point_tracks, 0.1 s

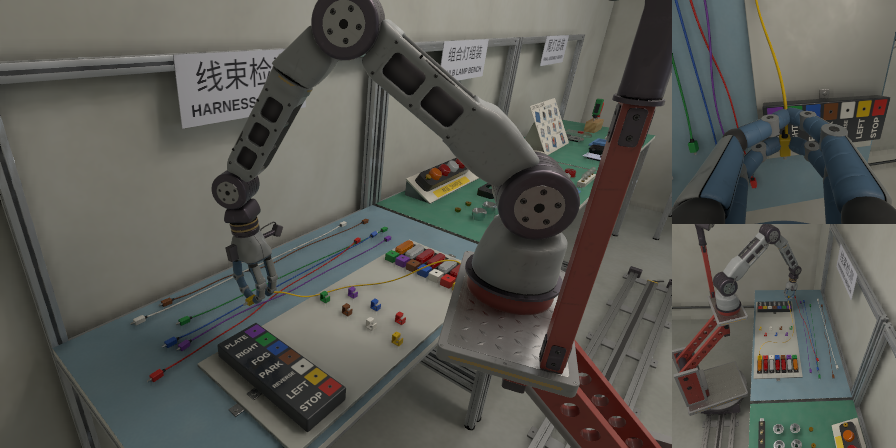R -173 153 985, 12 91 40, 73 19 -66, 0, tips 18 1 144, 18 8 148, -18 12 145, -18 -10 146. Base. Camera 1527, 3 -90 -44
0: (247.8, 243.4, 0.937)
1: (255.5, 289.7, 0.991)
2: (260.9, 292.3, 0.978)
3: (0.018, 0.001, 0.144)
4: (0.018, 0.008, 0.148)
5: (-0.018, 0.012, 0.145)
6: (-0.018, -0.010, 0.146)
base: (0.000, 0.000, 0.000)

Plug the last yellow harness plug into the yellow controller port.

0: (256.0, 231.0, 0.876)
1: (265.5, 278.4, 0.938)
2: (271.4, 281.4, 0.925)
3: (0.018, 0.038, 0.111)
4: (0.018, -0.049, 0.086)
5: (-0.018, -0.041, 0.096)
6: (-0.018, 0.043, 0.093)
